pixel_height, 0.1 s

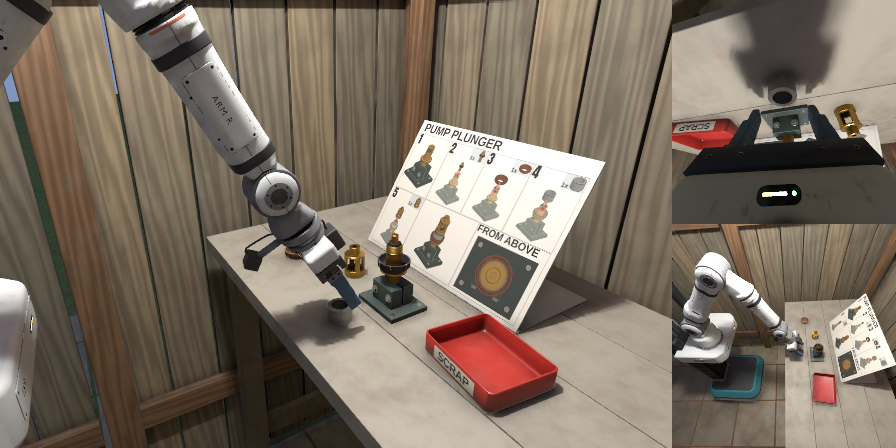R 7 406 673, 46 87 20, -40 0 92, 68. Camera 463, 0 39 92, 100 1 0

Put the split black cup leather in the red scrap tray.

R352263100500500499509
